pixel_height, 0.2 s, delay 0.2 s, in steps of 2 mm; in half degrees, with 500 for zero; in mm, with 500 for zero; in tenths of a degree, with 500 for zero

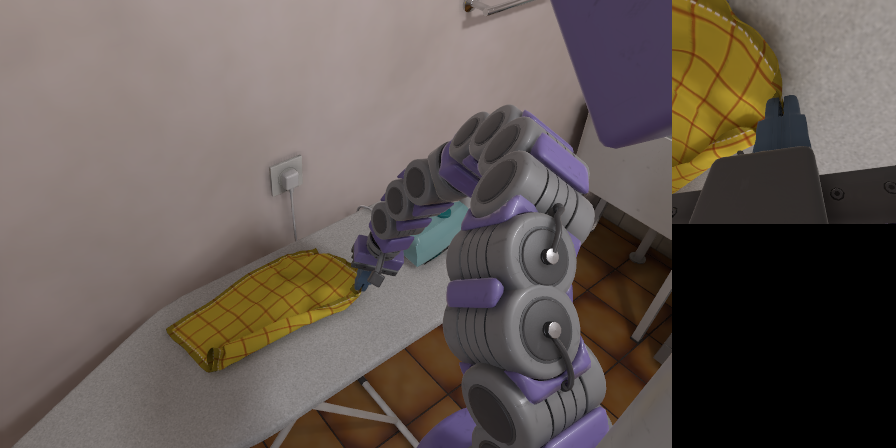R 67 856 728, -27 96 9, 96 28 -1, 2. Base. Camera 1782, 1 68 73, 100 -1 0

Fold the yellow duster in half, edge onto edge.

R366291449502498505502 B500500500
